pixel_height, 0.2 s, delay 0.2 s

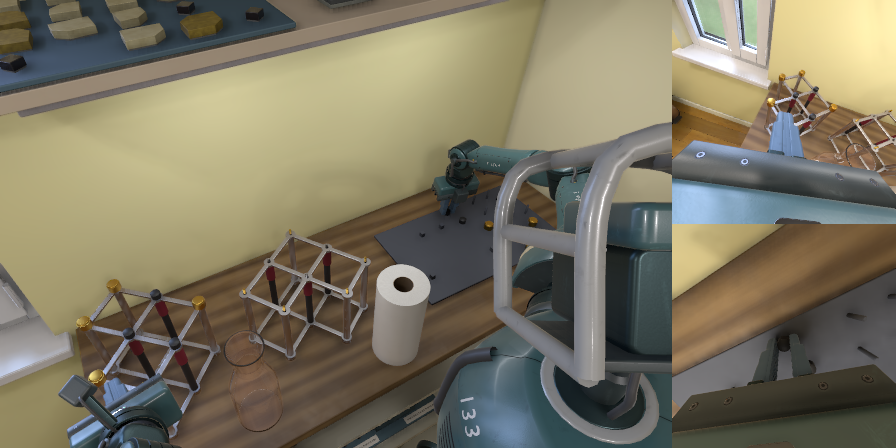R 303 880 985, -3 99 15, 97 -1 25, 17. L -300 589 304, -54 49 68, 78 -1 63, 0. Base. Camera 906, -1 69 73, 100 1 0

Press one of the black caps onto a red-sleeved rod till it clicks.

R442204063500500500483
